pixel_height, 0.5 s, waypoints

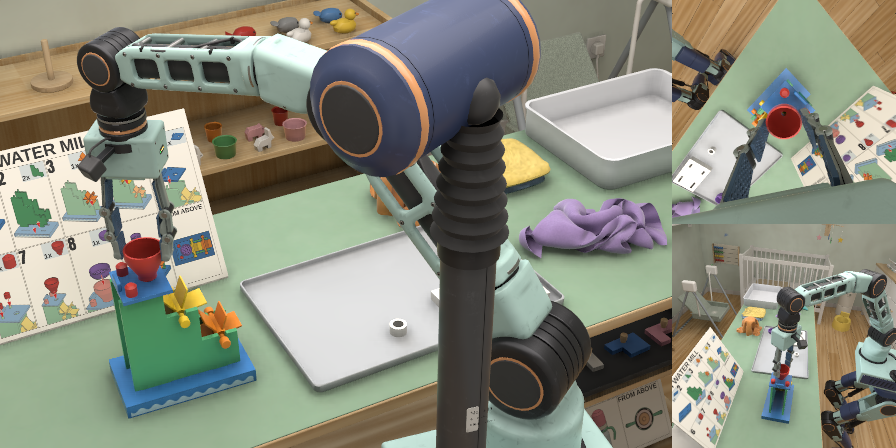R -301 816 1240, 0 100 0, -99 0 12, 55. Base. Camera 1070, -2 54 84, 100 3 0

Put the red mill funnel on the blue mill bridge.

R142246248500500500520
